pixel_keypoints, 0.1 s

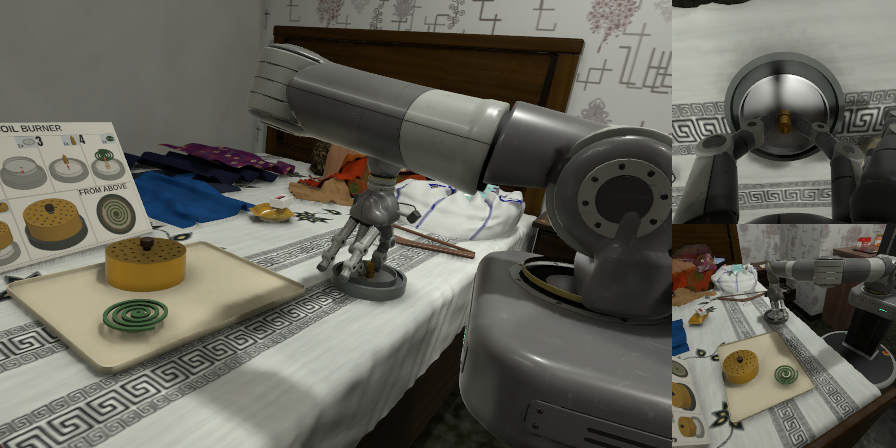R 75 92 1038, -12 95 27, -66 13 -74, 28, tips 0 -27 176, 30 124 157, 0 25 178, -30 124 157. Base. Camera 413, 12 -95 -28

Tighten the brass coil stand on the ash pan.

R541484496538556498528564494t500500500i500500500m500500500r500500500
